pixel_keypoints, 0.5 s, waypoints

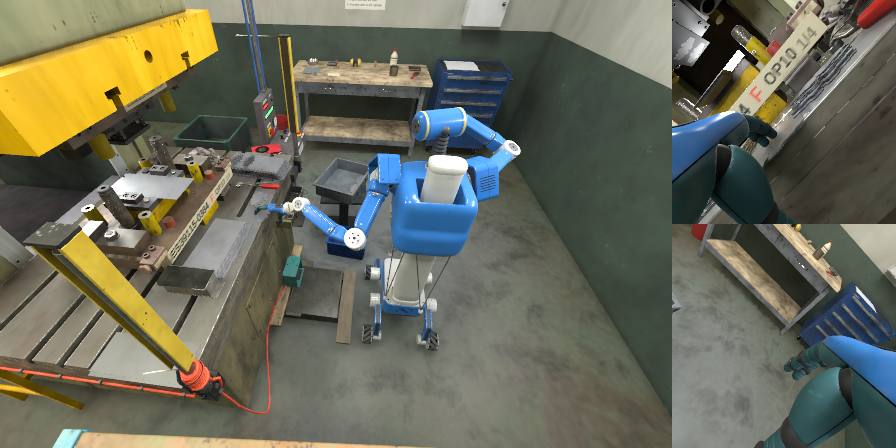R 637 -504 1702, 0 72 69, 11 -69 72, 96, tips 15 -12 123, 21 106 124, 4 106 125. L -354 -26 1484, -48 64 60, 87 43 23, 96, tips 16 26 115, 21 -120 115, 4 -120 117. Base. Camera 1336, 0 -72 -70

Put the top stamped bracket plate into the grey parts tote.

R608347500605382500602369500 L446467493442495495424477483t500490506i500522510m500523508 B500499500
